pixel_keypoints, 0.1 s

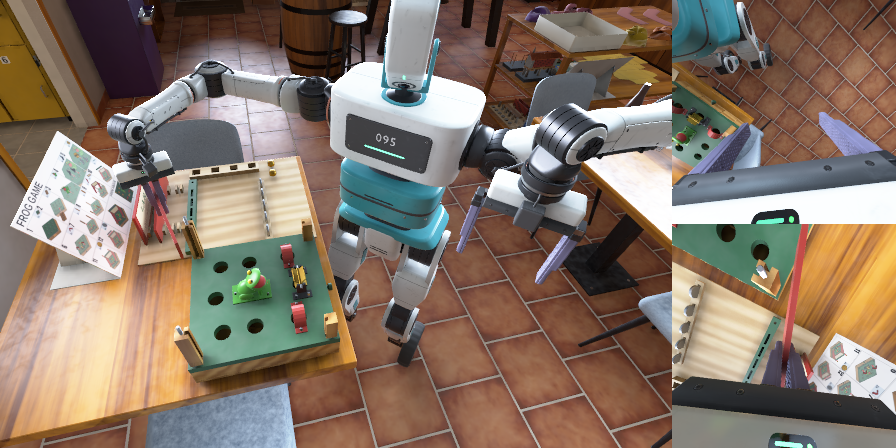R -489 -41 1047, -3 68 73, -85 37 -38, 8. L 294 63 665, -2 69 73, 88 36 -32, 128. Base. Camera 939, 2 -69 -73

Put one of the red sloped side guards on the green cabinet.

R313436455331484457324489459 L689480500 B500500500
